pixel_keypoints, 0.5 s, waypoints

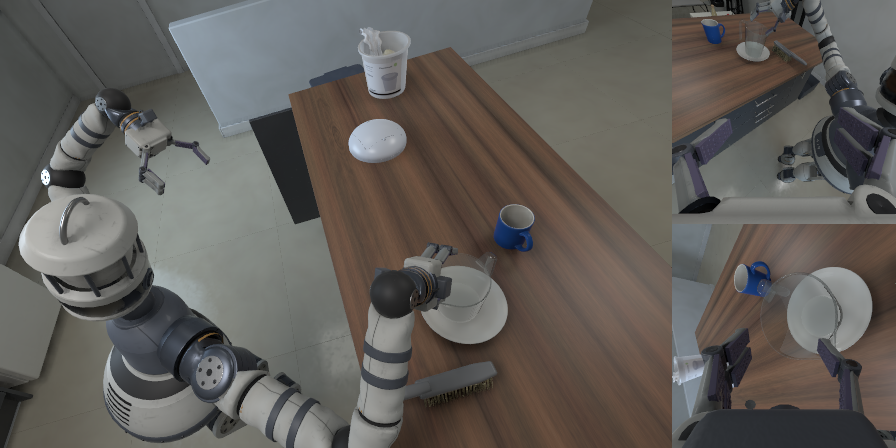R 214 101 695, 56 0 83, -10 99 7, 85. L -346 -113 799, 71 70 4, -53 57 -62, 120. Camera 826, -17 -60 -78

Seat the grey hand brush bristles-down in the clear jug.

R585673355631601333639701306 L313371499326449499374405499
